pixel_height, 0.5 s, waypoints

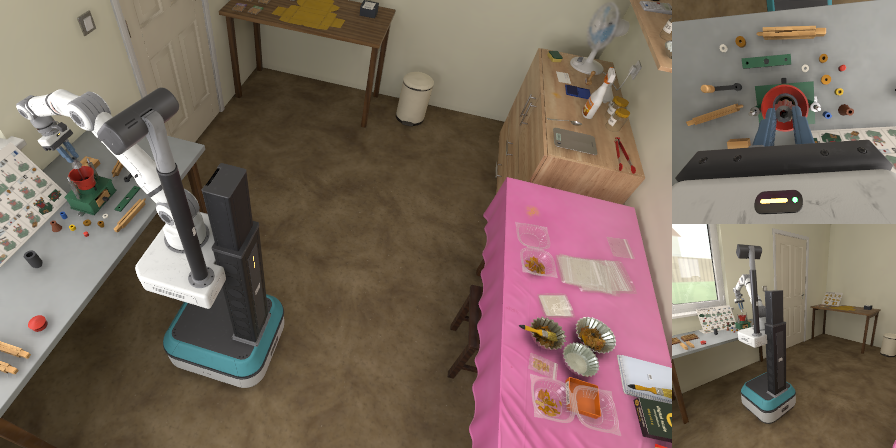R -960 1194 1278, 29 95 -8, -27 0 -96, 21. Base. Camera 1441, 6 77 64, 100 -7 0

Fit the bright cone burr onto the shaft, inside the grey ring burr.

R072158236499500497479 B500500500
